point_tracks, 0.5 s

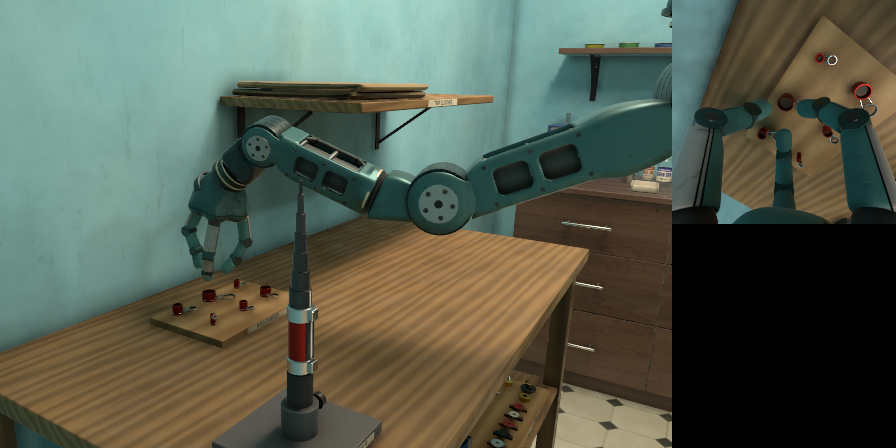R -206 69 953, -20 92 33, 86 33 -40, 32, tips 0 -24 153, 21 12 153, -21 12 153. Base. Camera 378, 2 -97 -25
0: (220.2, 196.4, 0.913)
1: (198.6, 258.9, 0.963)
2: (222.9, 270.1, 0.943)
3: (0.000, -0.024, 0.153)
4: (0.021, 0.012, 0.153)
5: (-0.021, 0.012, 0.153)
base: (0.000, 0.000, 0.000)

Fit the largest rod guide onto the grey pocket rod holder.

0: (218.0, 220.9, 0.921)
1: (196.9, 281.1, 0.972)
2: (220.7, 292.9, 0.952)
5: (-0.021, 0.013, 0.153)
